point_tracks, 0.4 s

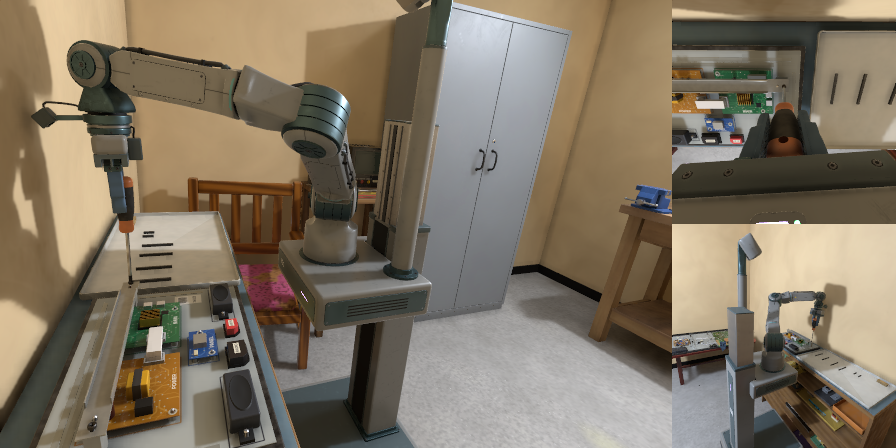R -385 -37 652, -5 95 31, -45 -30 84, 31. Base. Camera 417, 9 -95 -30
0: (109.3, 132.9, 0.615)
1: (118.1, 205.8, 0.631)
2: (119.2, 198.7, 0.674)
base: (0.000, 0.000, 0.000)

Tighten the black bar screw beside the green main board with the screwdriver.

0: (108.6, 130.0, 0.611)
1: (118.6, 202.7, 0.632)
2: (117.7, 197.0, 0.666)
